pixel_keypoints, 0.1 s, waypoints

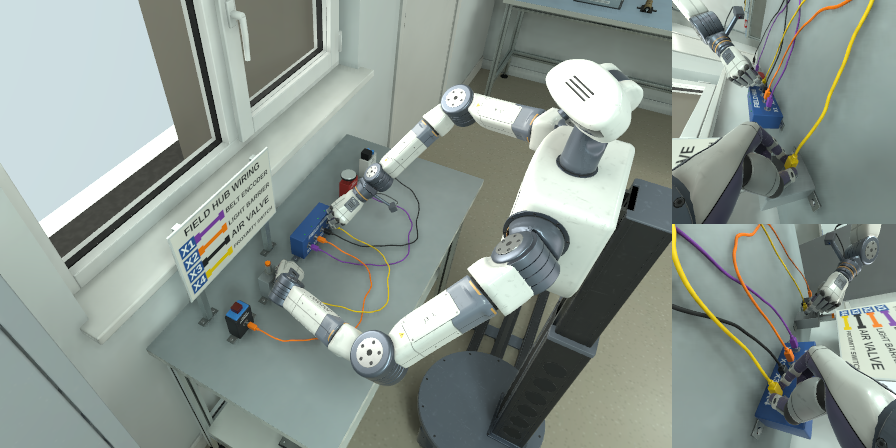R -9 -1 1598, -50 35 79, -52 61 -60, 2, tips 21 33 124, 17 55 126, 7 45 63, -10 43 56, -22 42 51. L -160 180 1422, -51 35 79, -49 63 -60, 1, tips 20 -36 124, 16 -58 125, 7 -45 63, -10 -43 56, -22 -42 51. Base. Camera 1201, 0 -69 -72

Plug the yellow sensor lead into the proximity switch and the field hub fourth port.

R514475506495493504494496508t498529488i506469484m500499500r500499500l501499501 L460574502441592504443588500t497473488i506529485m500501501r500500500l500500500 B500500500
